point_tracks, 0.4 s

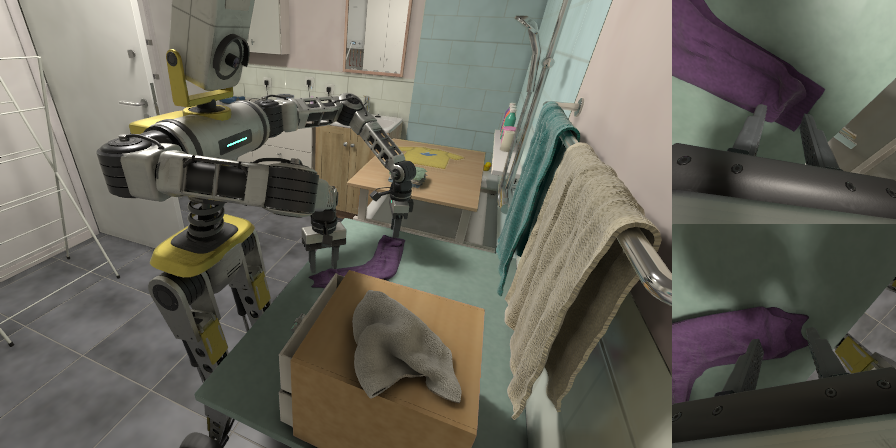R -35 117 961, -3 88 48, -94 14 -31, 51. L 199 20 1162, -4 87 50, 3 -50 87, 40. Base. Camera 1466, 4 -87 -50
0: (323.1, 227.5, 0.903)
1: (334.6, 262.5, 0.972)
2: (310.4, 267.1, 0.950)
10: (398.6, 196.9, 1.102)
11: (393.0, 224.6, 1.188)
12: (395.1, 233.7, 1.136)
base: (0.000, 0.000, 0.000)

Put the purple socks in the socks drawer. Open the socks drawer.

0: (313.7, 221.3, 0.851)
1: (329.1, 256.7, 0.928)
2: (301.2, 268.0, 0.881)
10: (400.8, 196.5, 1.058)
11: (392.1, 225.0, 1.145)
12: (399.8, 235.0, 1.091)
